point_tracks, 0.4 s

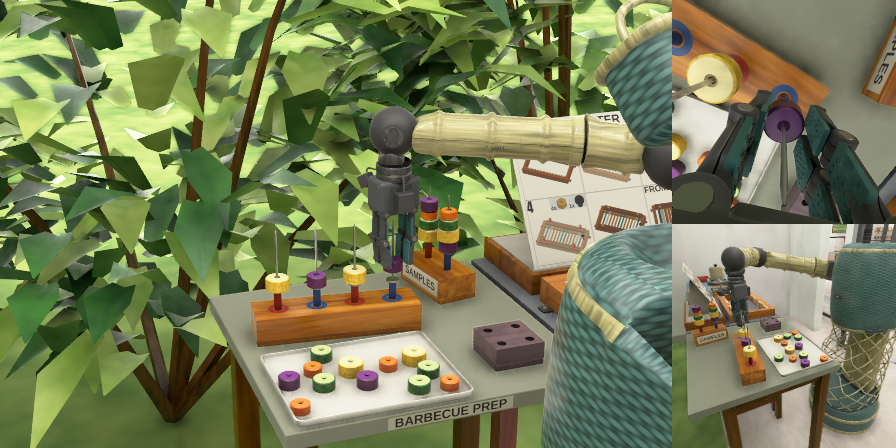R 105 53 1990, 1 94 35, 90 -16 39, 32. Camera 891, -1 -94 -35
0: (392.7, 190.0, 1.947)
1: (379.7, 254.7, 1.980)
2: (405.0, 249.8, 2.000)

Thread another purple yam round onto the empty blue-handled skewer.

0: (392.4, 205.9, 1.958)
1: (382.0, 269.6, 1.992)
2: (402.5, 265.5, 2.009)
